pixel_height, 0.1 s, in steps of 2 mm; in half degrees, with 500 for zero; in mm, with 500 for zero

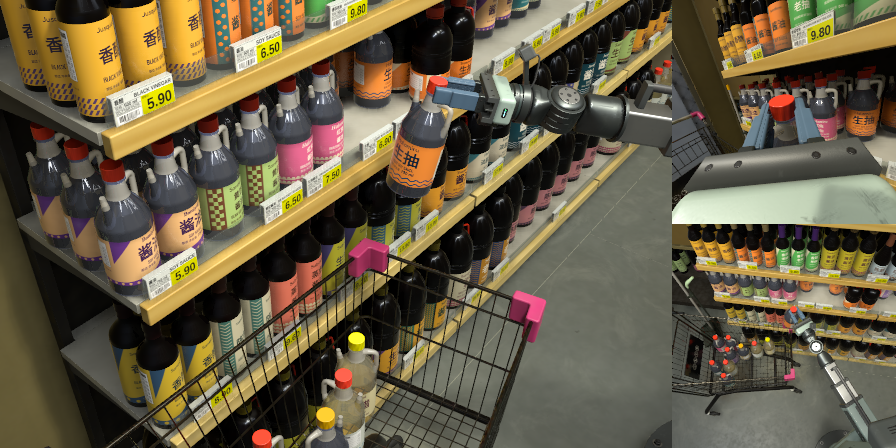R 178 563 1129, -99 -17 1, 1 -1 100, 32. Camera 1708, 0 60 80, 100 0 0

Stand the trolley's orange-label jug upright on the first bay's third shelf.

R438072582500525504469
